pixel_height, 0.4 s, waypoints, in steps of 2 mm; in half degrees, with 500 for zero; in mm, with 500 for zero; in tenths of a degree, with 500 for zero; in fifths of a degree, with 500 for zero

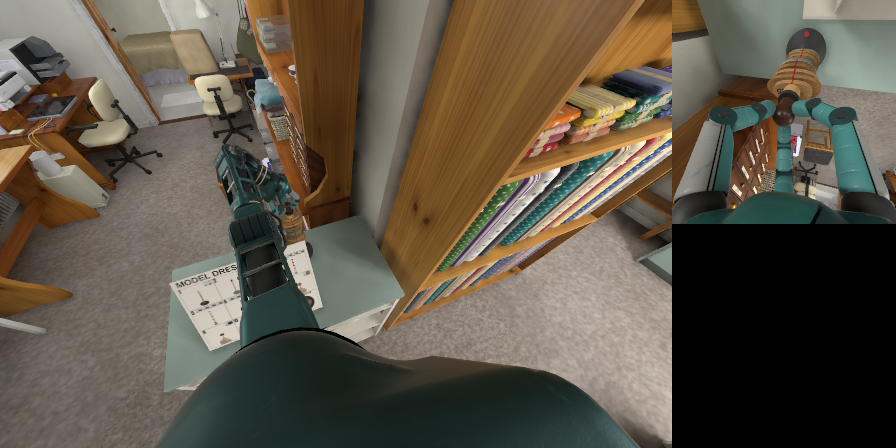R -171 578 533, 16 97 21, -98 13 15, 24, tips 0 -20 152, 17 10 151, -18 10 152. Base. Head -24 52. Camera 1682, 0 79 61, 100 0 0

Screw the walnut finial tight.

R286204552500467500505t500497500i501501500m497501500 B500500500
